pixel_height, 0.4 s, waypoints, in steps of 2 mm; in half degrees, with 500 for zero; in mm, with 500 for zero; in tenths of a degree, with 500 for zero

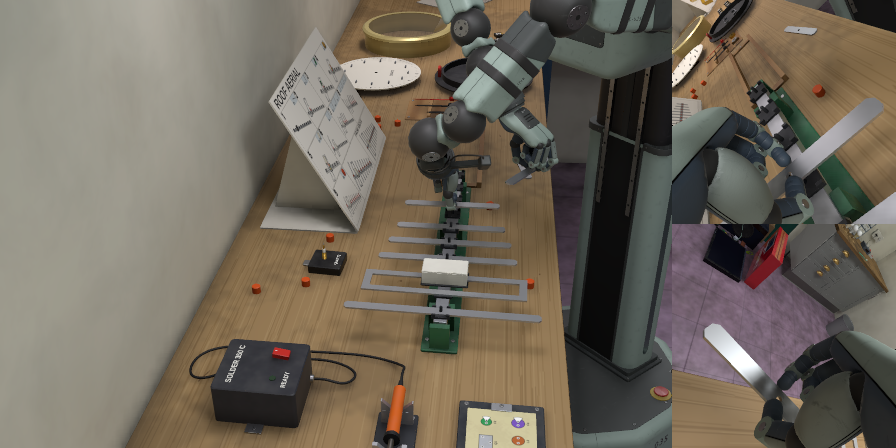R 314 698 1338, 0 100 1, 74 1 -67, 6, tips 15 26 91, 15 50 92, 6 38 53, -8 36 47. L 178 768 1350, 15 99 -4, -15 -2 -99, 6, tips 14 -26 91, 15 -50 92, 5 -38 53, -9 -36 47. Base. Camera 1638, -2 51 86, 100 5 0

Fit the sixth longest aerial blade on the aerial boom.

R531170470500500500494t501506498i501495498m500500500r500500500 L452208431500500500494t501494498i500505498m500500500r500500500 B500500500
